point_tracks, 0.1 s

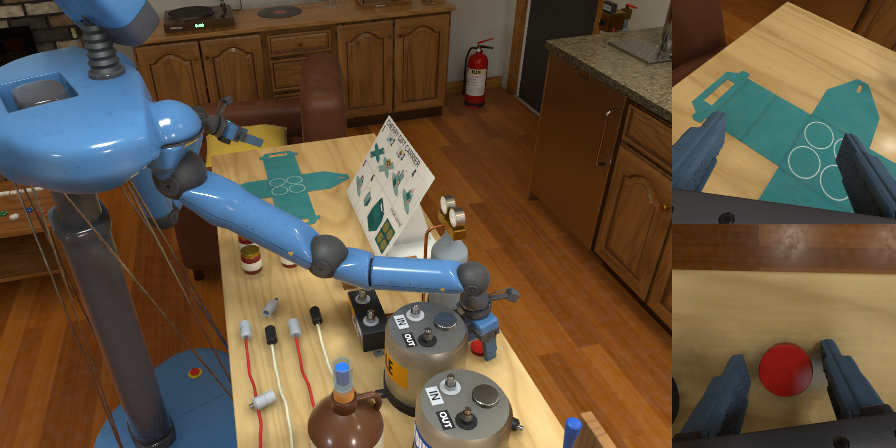R 342 285 1407, 23 75 61, 41 50 -76, 61. L -289 -296 2036, 68 17 71, 60 43 -67, 94. Base. Camera 1051, -5 -83 -56
0: (475.5, 310.0, 1.333)
1: (470.0, 332.9, 1.438)
2: (490.4, 355.3, 1.376)
10: (221.5, 126.3, 1.950)
11: (258.8, 141.9, 1.997)
12: (241.9, 130.9, 2.074)
base: (0.000, 0.000, 0.000)

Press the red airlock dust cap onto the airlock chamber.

0: (475.5, 309.8, 1.333)
1: (470.7, 333.2, 1.436)
2: (489.9, 354.5, 1.377)
10: (221.5, 126.3, 1.950)
11: (258.8, 142.0, 1.998)
12: (241.9, 131.0, 2.075)
